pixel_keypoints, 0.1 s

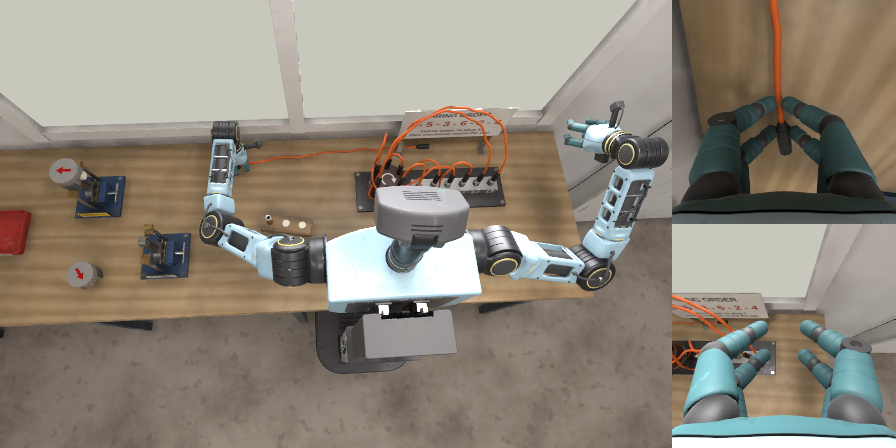R 635 -247 1047, -6 -44 90, 100 -5 4, 32, tips 18 -24 131, 19 24 131, -19 24 131, -19 -24 131. L -327 -201 1391, -2 31 95, 26 92 -30, 4, tips 18 5 131, 19 -15 131, -19 -14 131, -19 12 130. Base. Camera 1306, 2 -31 -95

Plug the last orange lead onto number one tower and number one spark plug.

R771375500i500500500m500500500r500500500 L397382483404411485404406483t500465471i500550455m500548457r500453457 B500500500
